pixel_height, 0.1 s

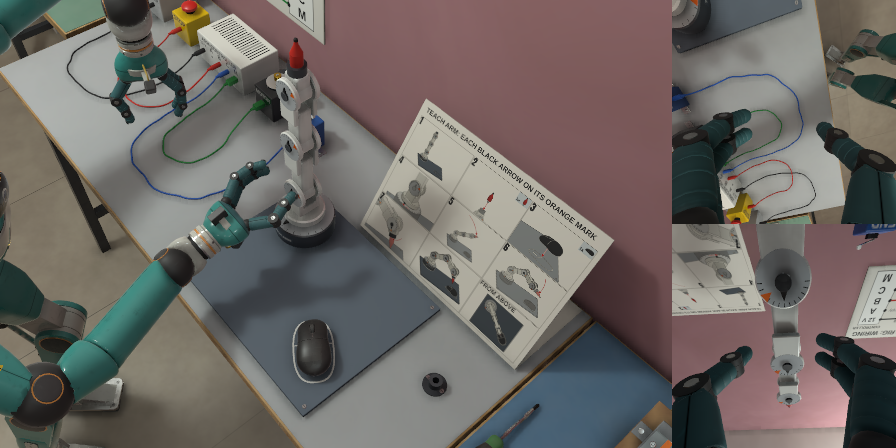R -107 937 806, 75 -25 62, -64 0 77, 70, tips 0 -44 145, 12 43 147, -12 43 147. L -340 890 947, -2 100 0, -94 -2 -34, 72, tips 0 45 145, 12 -44 147, -12 -44 146. Base. Camera 1123, 0 79 61, 100 0 0

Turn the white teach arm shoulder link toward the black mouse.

R280177191500500500490t500505500i500495500m500495500 L152110233500500500501t500500500i500500500m500500500
